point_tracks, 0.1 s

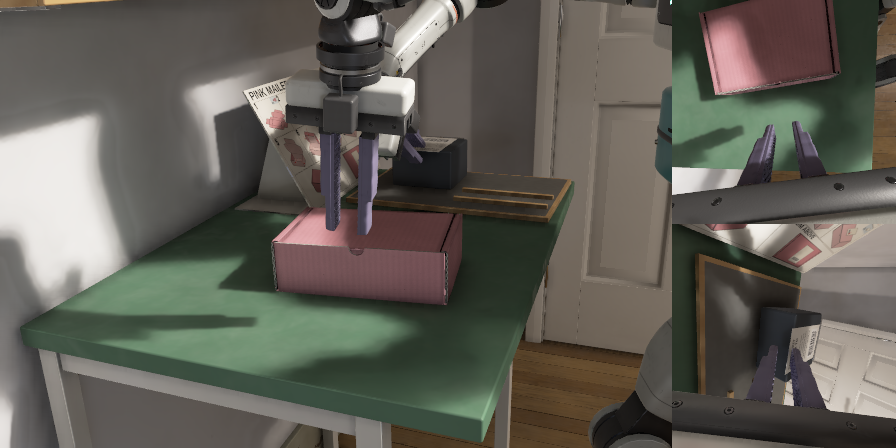R 148 -136 1294, 40 28 87, 22 -95 20, 20. L 14 -5 803, 0 88 48, 96 14 -26, 26. Camera 1200, -5 -94 -33
0: (393.7, 123.9, 1.189)
1: (412.7, 159.8, 1.290)
2: (417.0, 139.7, 1.298)
10: (348.5, 120.0, 0.745)
11: (366.9, 221.6, 0.797)
12: (328.5, 216.0, 0.809)

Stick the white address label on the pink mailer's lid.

0: (394.6, 123.2, 1.194)
1: (413.5, 159.2, 1.295)
2: (417.8, 138.9, 1.303)
10: (348.6, 119.9, 0.745)
11: (367.0, 221.5, 0.797)
12: (328.6, 215.9, 0.809)
